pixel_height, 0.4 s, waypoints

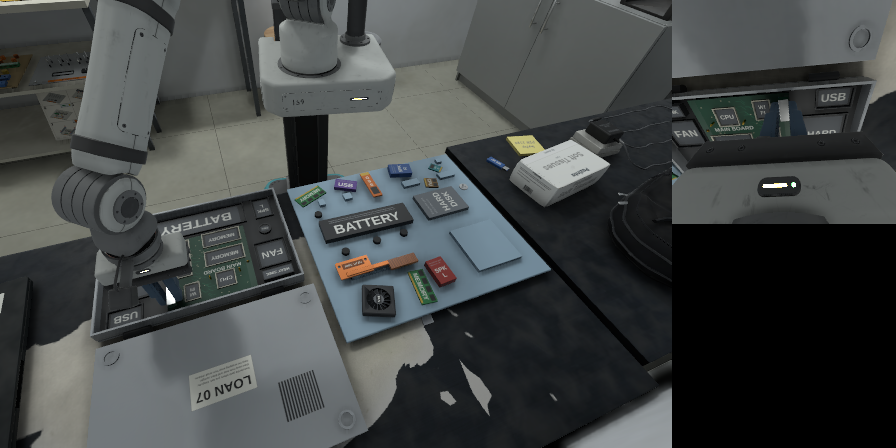R -259 504 269, 0 100 0, -94 0 -35, 13. Base. Camera 536, 3 76 65, 100 -3 0

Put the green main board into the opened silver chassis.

R169295028500500500487 B500500500
